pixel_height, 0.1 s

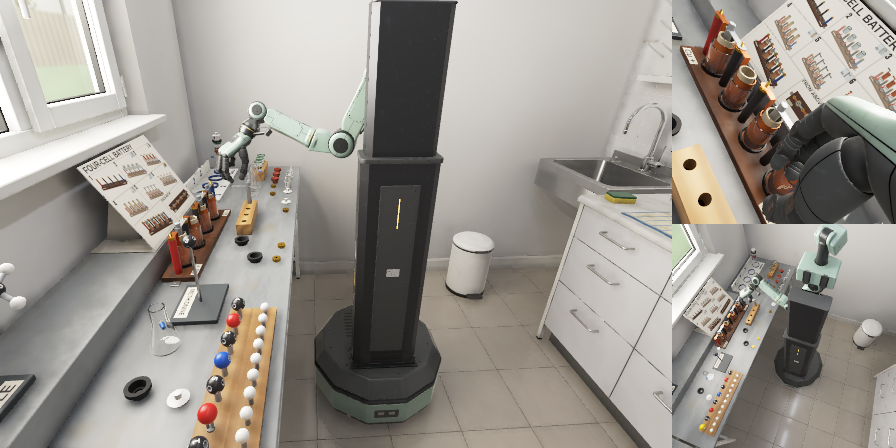R -384 437 1316, -1 100 -1, -80 -1 -60, 27, tips 20 33 149, 31 79 150, 8 79 150, -13 48 80. Base. Camera 627, 0 44 90, 100 -1 0

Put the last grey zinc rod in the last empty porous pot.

R241173187501501499499t500500500i500499500m500500500r500501500 B500500500
